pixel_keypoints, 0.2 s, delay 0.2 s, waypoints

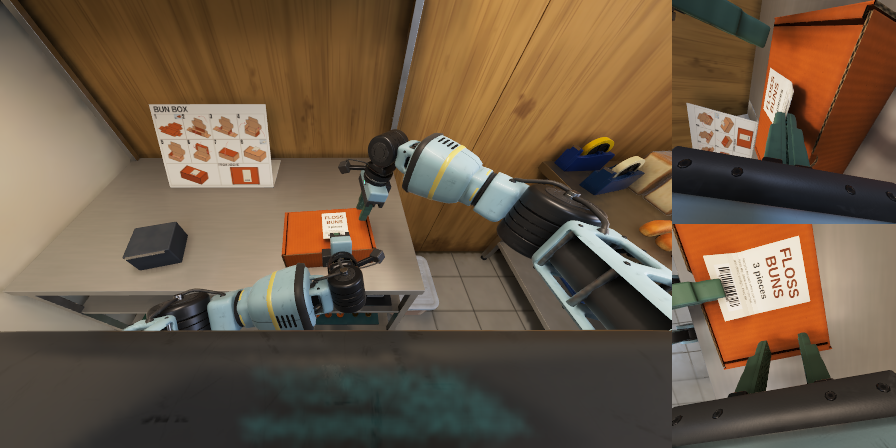R 76 -37 658, -20 64 74, -9 -77 63, 33. L 2 40 631, -10 -42 90, 2 91 42, 0. Base. Head 0 50. Camera 1428, 0 -64 -77

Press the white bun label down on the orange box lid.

R518441527 L505556499500524500500515500 B500500500 E501500
